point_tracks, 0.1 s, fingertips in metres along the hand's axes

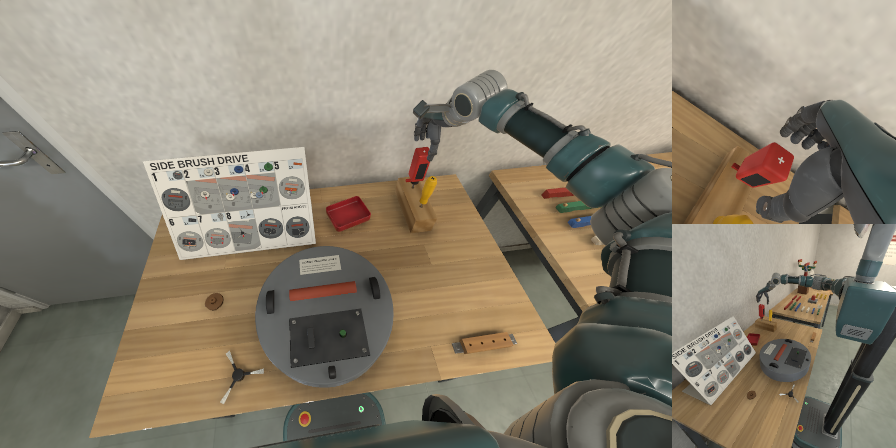R 243 -214 710, 2 57 82, -17 -81 57, 70, tips 15 4 124, 21 89 125, 4 90 125, -12 90 122, -27 92 108. Base. Camera 1492, 0 -59 -81
0: (436.7, 103.6, 0.612)
1: (429.8, 155.9, 0.685)
2: (417.9, 135.0, 0.736)
3 thumb: (0.015, 0.004, 0.124)
4 index: (0.021, 0.089, 0.125)
5 middle: (0.004, 0.090, 0.125)
6 ring: (-0.012, 0.090, 0.122)
7 little: (-0.027, 0.092, 0.108)
base: (0.000, 0.000, 0.000)

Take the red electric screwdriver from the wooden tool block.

0: (437.0, 103.5, 0.611)
1: (430.1, 156.0, 0.684)
2: (418.1, 134.9, 0.735)
3 thumb: (0.015, 0.003, 0.124)
4 index: (0.021, 0.090, 0.125)
6 ring: (-0.012, 0.089, 0.122)
7 little: (-0.027, 0.091, 0.108)
base: (0.021, -0.017, -0.002)
